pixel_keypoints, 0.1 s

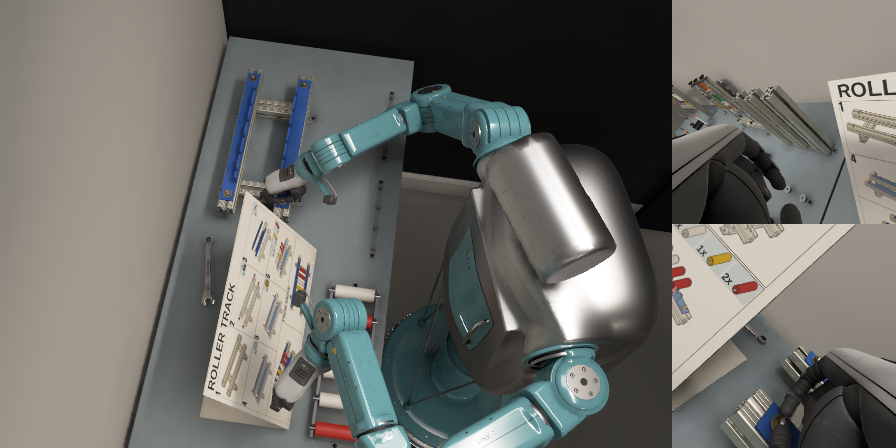R -125 -53 1680, -5 42 91, -100 -1 -5, 2, tips 16 34 106, 19 58 108, 7 45 63. L -76 301 1308, -4 42 91, 60 -72 36, 9, tips 18 -30 106, 18 -64 108, 6 -44 74. Base. Camera 2365, 4 -42 -91

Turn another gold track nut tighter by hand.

R445427500449464500443463500t500502499i500498499m500500500 L457723500463734501451757499t500500500i500500500m500500500 B500500500
